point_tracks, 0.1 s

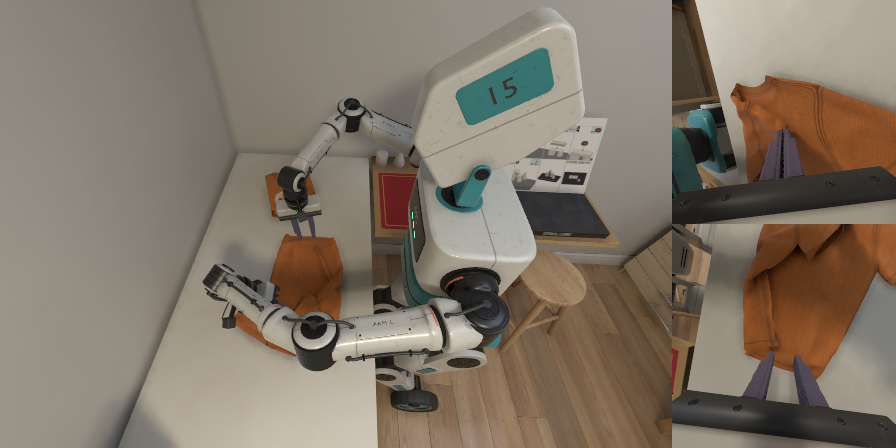R -100 37 1039, 8 61 79, -99 16 -2, 35. L -134 270 901, 56 53 64, -83 34 45, 2. Base. Camera 1675, 1 -64 -77
0: (299.3, 211.2, 0.944)
1: (313.6, 232.7, 1.039)
2: (297.5, 235.3, 1.038)
10: (260.1, 300.0, 0.825)
11: (286.5, 316.0, 0.906)
12: (292.3, 314.5, 0.896)
base: (0.000, 0.000, 0.000)

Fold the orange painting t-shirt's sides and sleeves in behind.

0: (301.2, 217.0, 0.947)
1: (316.8, 236.6, 1.042)
2: (301.1, 241.0, 1.040)
10: (260.1, 300.0, 0.825)
11: (286.8, 315.9, 0.906)
12: (292.0, 314.5, 0.897)
